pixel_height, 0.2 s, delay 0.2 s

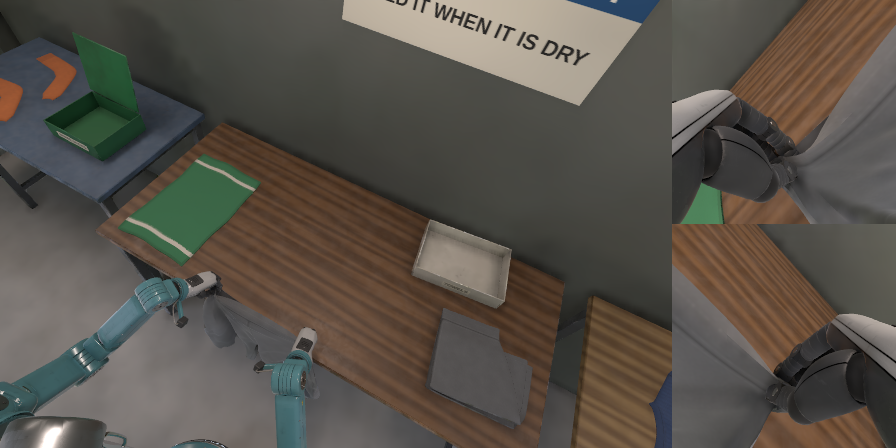R 13 1064 313, 5 99 13, 37 -14 92, 0, tips 18 48 121, 21 56 126, 6 52 124. L -276 1065 467, 9 99 10, -63 14 -76, 0, tips 14 -49 121, 23 -57 125, 4 -56 124. Base. Camera 1166, 8 81 57, 100 -10 0

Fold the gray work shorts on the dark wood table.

R304346102500500500500t503528483i498474486m500490495 L212292102500500500500t507474485i497524488m501511495 B500500500
